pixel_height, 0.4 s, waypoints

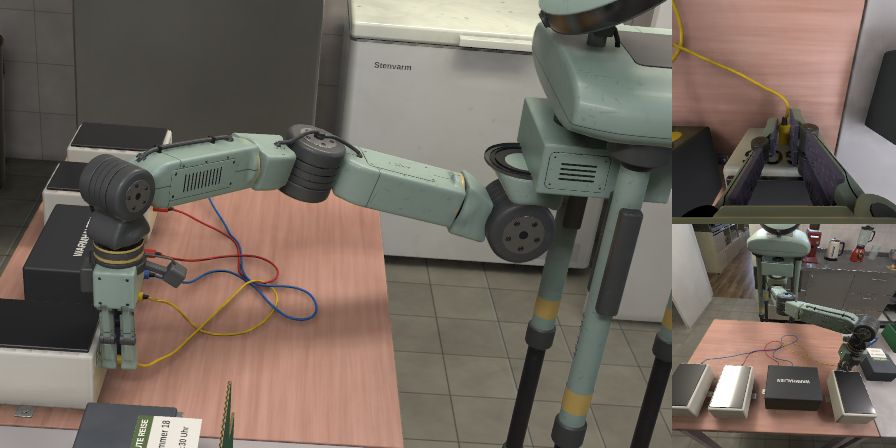R -221 802 1109, 0 100 0, 3 0 -100, 14. Base. Camera 857, 4 47 88, 100 -8 0

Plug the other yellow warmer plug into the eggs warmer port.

R120348059500501500516 B500500500
